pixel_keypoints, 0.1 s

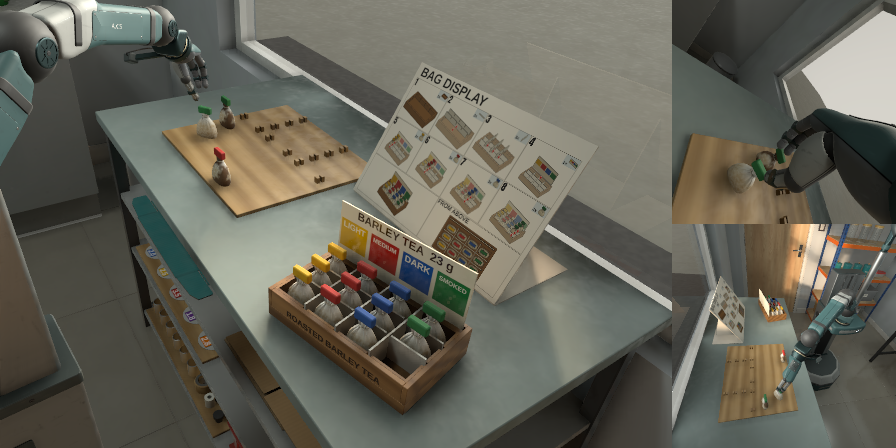R -324 -317 1317, 16 71 69, 7 -70 71, 35, tips 15 22 125, 21 72 125, 4 71 125. Base. Camera 642, 5 -82 -57

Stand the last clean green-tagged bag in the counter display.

R345228502360308504364291500t500501499i500500500m500500500 B500500500
